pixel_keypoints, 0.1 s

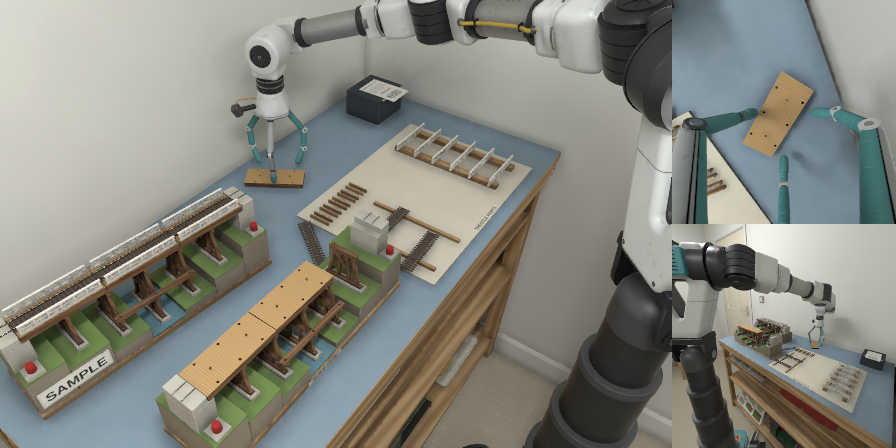R -142 -141 1359, 0 76 66, 5 -65 75, 93, tips 0 -52 200, 46 27 199, -47 27 199. Base. Camera 817, 0 -75 -66

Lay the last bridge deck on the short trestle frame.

R436348500436433502442395498t500500500i500500500m500500500 B500500500
